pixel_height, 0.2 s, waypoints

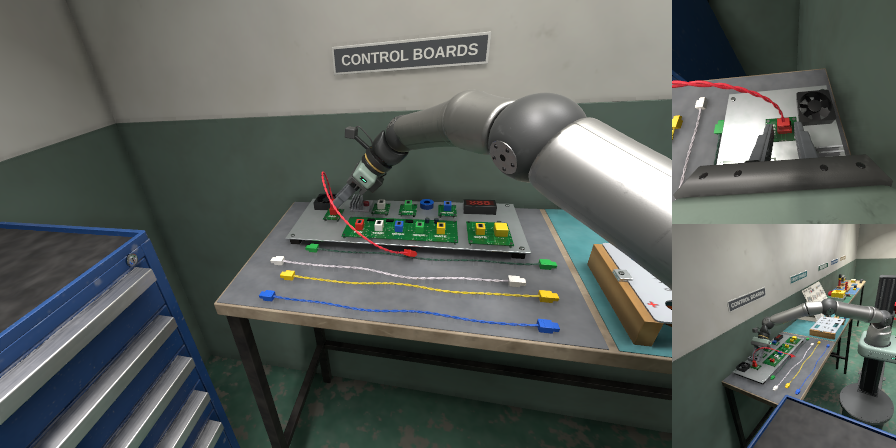R -28 371 774, -68 71 17, 25 1 97, 29. Base. Camera 438, -5 49 87, 100 10 0

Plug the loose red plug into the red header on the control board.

R346191089502498497500 B500500500
